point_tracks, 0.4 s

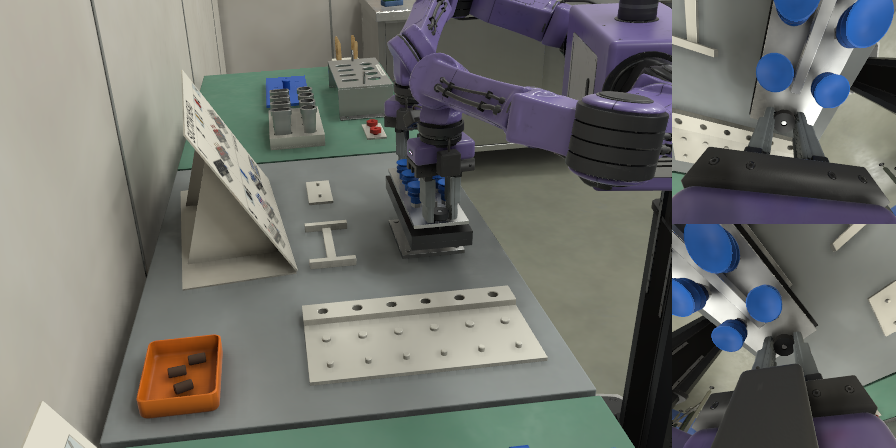R 146 -117 1324, 5 90 44, -91 -14 39, 28. L 167 -21 1127, 5 90 44, 97 -14 17, 29. Base. Camera 595, -5 -89 -44
0: (411.8, 99.6, 1.271)
1: (424.2, 162.6, 1.315)
2: (400.0, 159.9, 1.334)
10: (439.7, 139.7, 1.074)
11: (453.1, 208.1, 1.132)
12: (424.4, 212.4, 1.123)
base: (0.000, 0.000, 0.000)

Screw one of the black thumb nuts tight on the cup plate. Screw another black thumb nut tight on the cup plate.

0: (411.5, 99.5, 1.272)
1: (414.0, 165.0, 1.307)
2: (409.2, 157.5, 1.343)
10: (440.2, 139.6, 1.075)
11: (449.0, 213.5, 1.115)
12: (429.6, 206.8, 1.141)
